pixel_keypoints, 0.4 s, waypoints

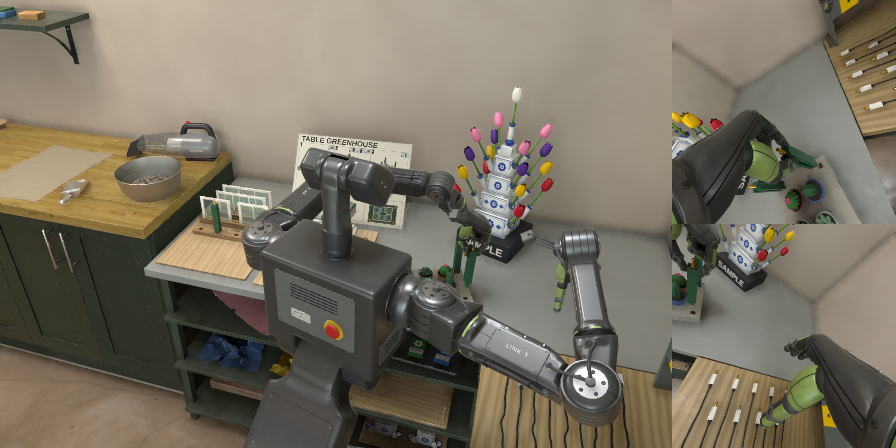R 522 157 1272, 1 85 53, 54 -45 71, 96, tips 15 -12 123, 21 106 124, 4 106 125, -13 107 122, -28 104 102. L 374 75 1519, 1 85 53, -100 3 -2, 6, tips 16 -32 124, 16 -61 125, 6 -45 63, -10 -43 56, -22 -42 51. Base. Camera 1065, -1 -85 -53

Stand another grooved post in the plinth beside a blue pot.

R737536500 L638500512630556512637555512t501486496i501512495m500500500r500500500l500500500 B500500500
